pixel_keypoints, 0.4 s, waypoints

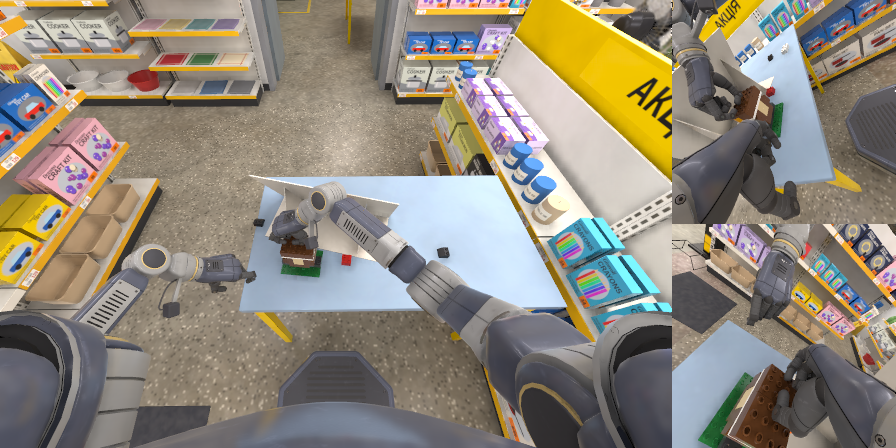R -137 59 726, -2 56 83, -100 -7 2, 6, tips 17 32 104, 18 62 105, 7 43 74, -10 40 66, -21 39 60. L -279 175 689, 0 56 83, -94 28 -19, 34, tips 15 -13 110, 15 -80 110, 6 -43 74, -10 -40 66, -21 -39 59. Base. Head 0 56. Camera 1513, 0 -56 -83

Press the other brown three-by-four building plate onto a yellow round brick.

R449502528462535521450535523t502498505i498504506m500500501r500500500l501500499 L385564502391595500413585502t500500500i500499499m500500500r500500500l500500499 B500500500
